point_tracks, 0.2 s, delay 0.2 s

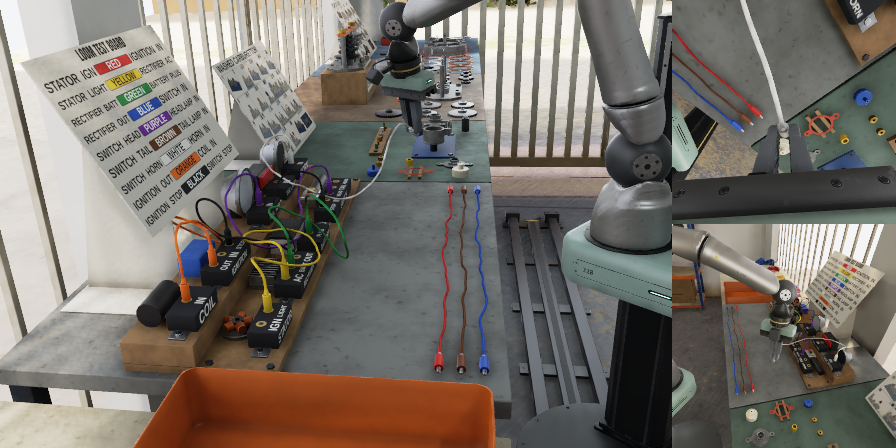R 166 -209 1450, 19 84 51, -71 -24 66, 10. Base. Camera 527, -5 -92 -39
0: (405.0, 71.3, 1.389)
1: (418.5, 126.1, 1.440)
2: (407.4, 124.0, 1.460)
base: (0.000, 0.000, 0.000)

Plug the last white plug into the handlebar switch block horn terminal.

0: (401.6, 56.5, 1.401)
1: (404.1, 114.9, 1.437)
2: (398.0, 113.3, 1.453)
